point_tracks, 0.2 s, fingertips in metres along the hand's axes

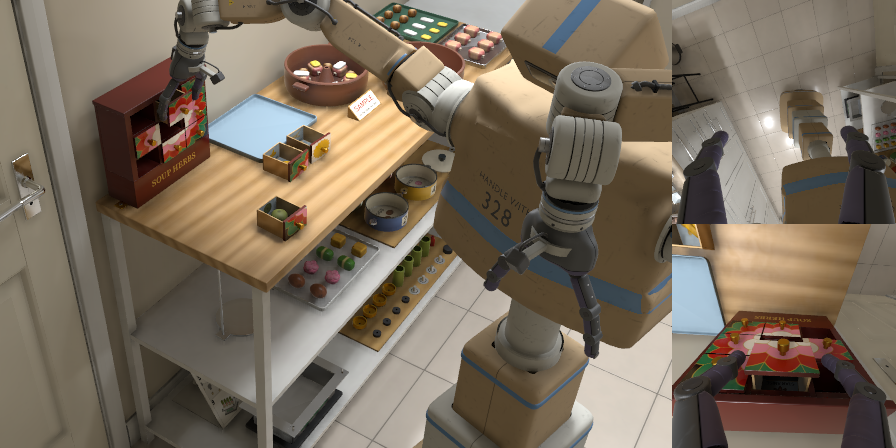R -341 -260 1808, -28 65 70, -52 52 -68, 89, tips 0 -53 146, 0 52 147. L 247 107 1004, -3 78 62, -68 -48 56, 126, tips 0 75 146, 0 -74 147. Base. Camera 1158, 4 -78 -62
0: (187.4, 60.1, 1.723)
1: (194.4, 93.3, 1.845)
2: (162.3, 114.1, 1.771)
3 thumb: (0.000, -0.053, 0.146)
4 index: (0.000, 0.052, 0.147)
10: (559.2, 235.2, 0.929)
11: (492.0, 280.8, 1.045)
12: (590.7, 345.5, 0.963)
13 thumb: (0.000, 0.075, 0.146)
14 index: (0.000, -0.074, 0.147)
base: (0.000, 0.000, 0.000)

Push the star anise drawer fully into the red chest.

0: (191.5, 62.0, 1.706)
1: (196.2, 95.3, 1.828)
2: (167.4, 118.0, 1.750)
3 thumb: (0.000, -0.054, 0.146)
10: (559.9, 235.0, 0.929)
11: (492.6, 280.6, 1.045)
12: (591.4, 345.3, 0.963)
